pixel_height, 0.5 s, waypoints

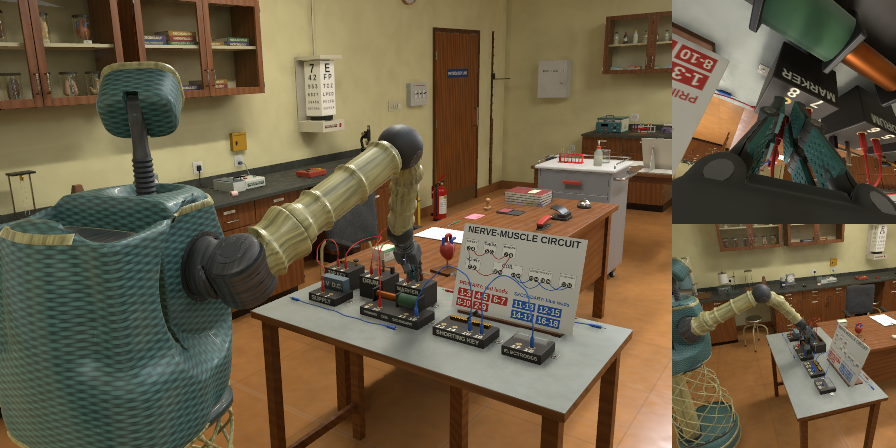R 251 679 1977, 27 80 53, -88 -1 47, 11. Base. Camera 817, -1 24 97, 100 4 0

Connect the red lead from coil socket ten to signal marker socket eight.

R414278117500500500489 B500500500
